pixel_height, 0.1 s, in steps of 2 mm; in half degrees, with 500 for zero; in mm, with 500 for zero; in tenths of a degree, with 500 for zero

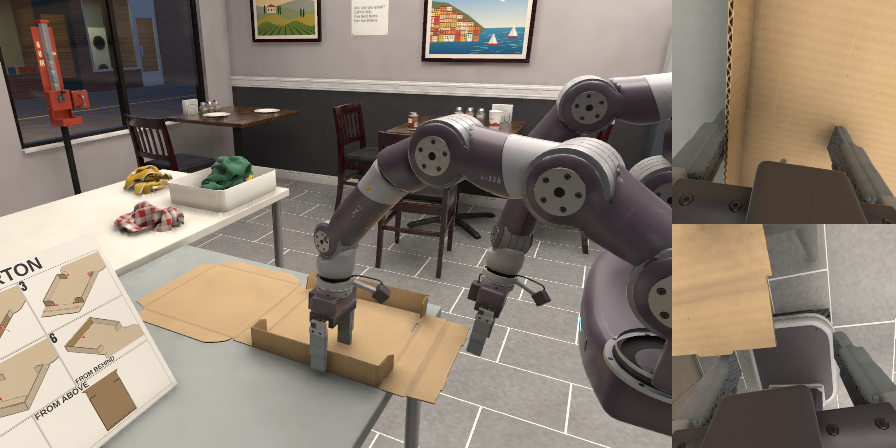R 292 580 848, -21 97 -9, 45 18 87, 92. L -12 545 765, -4 100 -6, 46 8 88, 93. Base. Camera 1344, 0 36 93, 100 1 0

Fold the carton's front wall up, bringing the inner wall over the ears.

R476337382500500500500 L332353394496500502501 B500500500
